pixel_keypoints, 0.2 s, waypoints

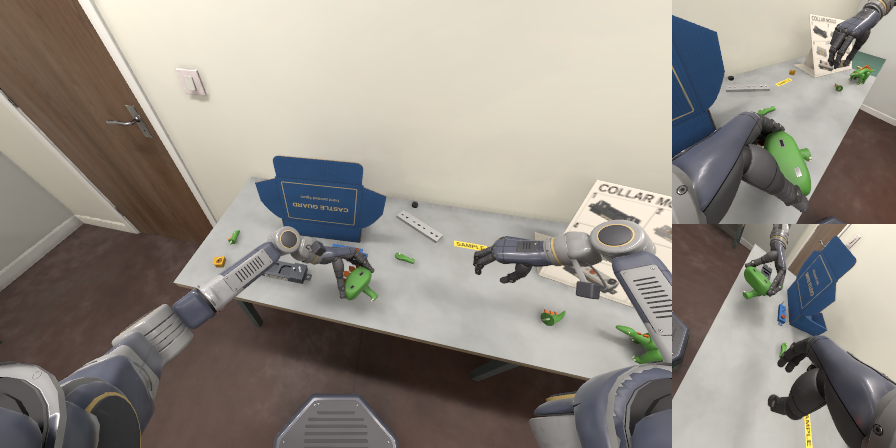R 400 127 616, -1 62 78, -86 -41 31, 43, tips 15 17 125, 24 76 126, 6 76 126, -10 40 66, -21 39 60. L 60 158 675, 49 85 21, -71 52 -47, 96, tips 14 13 123, 20 -101 126, 3 -97 127, -12 -98 123, -28 -97 106. Base. Head 0 49. Camera 1529, 0 -66 -75

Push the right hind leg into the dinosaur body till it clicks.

R676532511661579510638563508t500499500i500500500m500500500r500500500l500500500 L494527479502599491525563485t500470505i499512503m502511500r500504501l500500500 B500500500 E501500
